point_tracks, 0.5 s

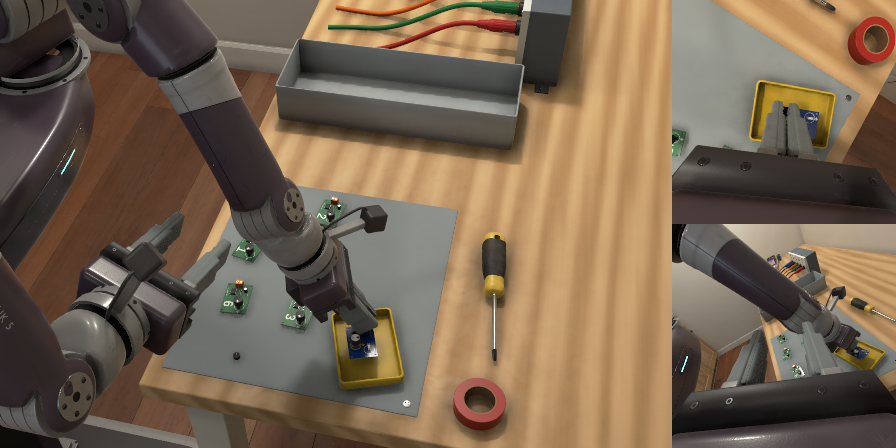R -138 19 821, 40 -50 77, 86 48 -14, 44. L 34 118 1051, 48 60 64, 10 69 -72, 6. Camera 890, -2 -69 -72
0: (120.9, 312.6, 0.729)
1: (167.1, 226.3, 0.825)
2: (221.4, 257.7, 0.816)
10: (314.5, 262.7, 0.975)
11: (363.4, 324.9, 1.042)
12: (360.8, 308.9, 1.061)

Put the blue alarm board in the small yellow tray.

0: (120.6, 312.0, 0.729)
1: (166.9, 225.9, 0.826)
2: (221.2, 257.3, 0.817)
10: (319.4, 269.5, 0.978)
11: (367.6, 329.2, 1.047)
12: (365.6, 317.0, 1.062)
